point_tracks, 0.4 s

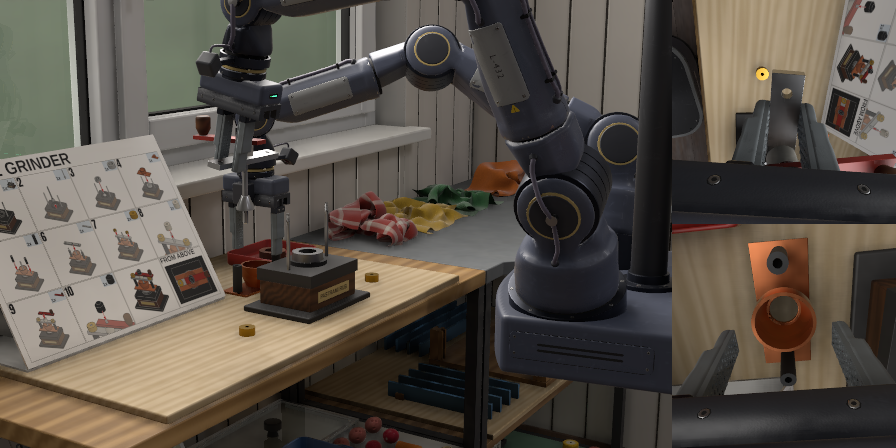R -136 35 1847, 0 98 21, 83 12 -54, 73. L -148 -89 1500, -17 94 31, -82 -31 48, 21. Base. Camera 520, 0 -98 -22
0: (254.7, 174.7, 1.821)
1: (234.9, 240.1, 1.872)
2: (277.9, 246.9, 1.821)
10: (241.4, 75.3, 1.463)
11: (217.9, 155.0, 1.510)
12: (240.8, 163.3, 1.490)
base: (0.000, 0.000, 0.000)

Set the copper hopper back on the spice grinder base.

0: (255.5, 200.8, 1.831)
1: (235.7, 265.1, 1.882)
2: (278.5, 272.6, 1.831)
10: (241.3, 74.6, 1.462)
11: (223.7, 156.5, 1.505)
12: (234.9, 160.5, 1.495)
